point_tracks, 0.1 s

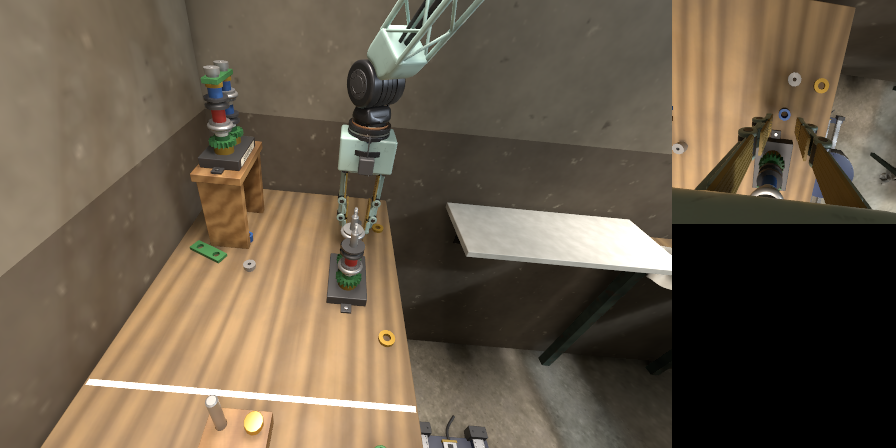R 52 -5 792, -8 79 60, 100 9 1, 46. Base. Camera 566, 8 -78 -62
0: (360.5, 180.9, 0.720)
1: (342.2, 220.0, 0.792)
2: (367.3, 222.3, 0.793)
base: (0.000, 0.000, 0.000)

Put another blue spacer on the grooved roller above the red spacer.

0: (360.5, 185.0, 0.730)
1: (342.2, 222.6, 0.804)
2: (366.9, 224.9, 0.805)
